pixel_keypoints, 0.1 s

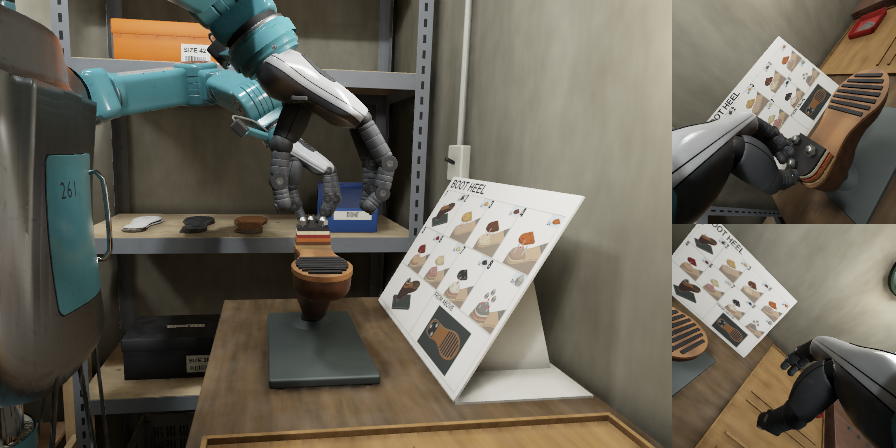R -10 -26 486, -2 99 15, 99 0 14, 69, tips 15 5 124, 21 89 126, 4 89 125. L -43 -16 858, -3 99 15, -99 -5 15, 18, tips 14 -30 124, 24 -64 125, 6 -62 125. Base. Camera 314, 2 -99 -15

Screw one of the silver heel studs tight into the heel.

R492272499t501500500i500500500m500499500 L476383499467486495484487503t501496501i500505500m500503500 B500500500
